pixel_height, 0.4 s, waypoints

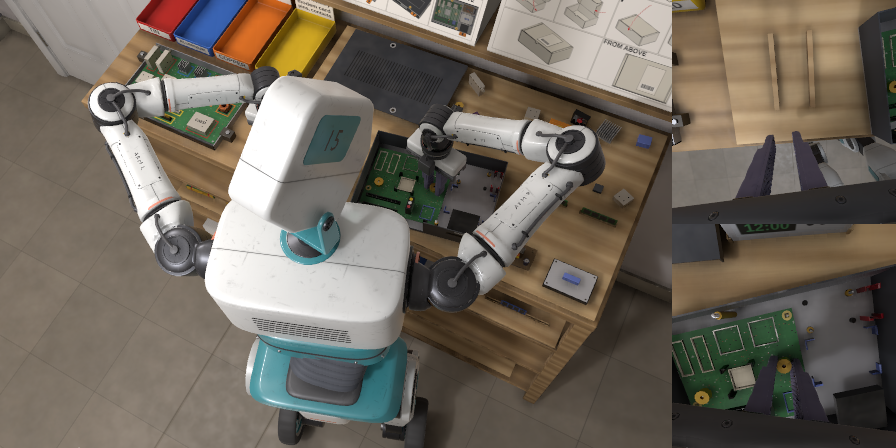R 93 1409 786, 0 100 -1, 75 0 -66, 21. L -250 1342 855, 0 100 -1, 91 0 -42, 26. Base. Camera 1448, -9 89 44, 100 10 0

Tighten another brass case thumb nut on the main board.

R433185040500599500495 L286153107 B500500500
